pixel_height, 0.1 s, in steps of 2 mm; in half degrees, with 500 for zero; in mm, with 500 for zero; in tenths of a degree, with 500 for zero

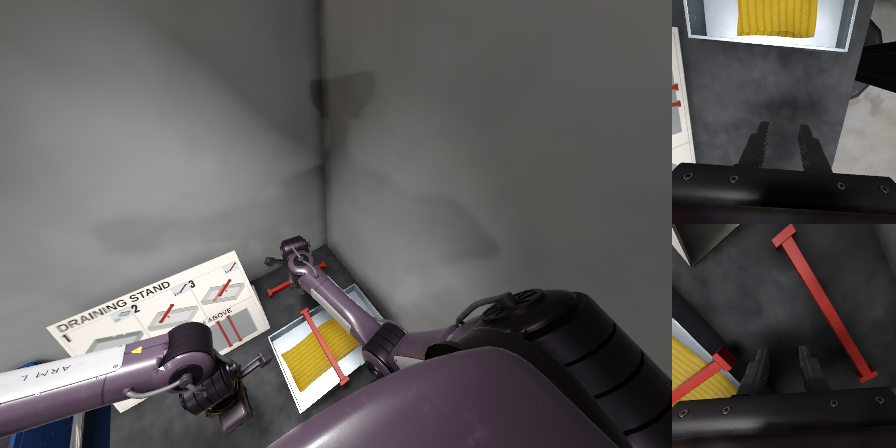R -119 717 402, 0 100 0, -4 0 100, 34. L -212 662 75, 0 100 0, 55 0 -84, 34. Base. Camera 1644, 0 71 70, 100 0 0

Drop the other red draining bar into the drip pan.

R299280463500483500500 L243400491500500500500 B500500500
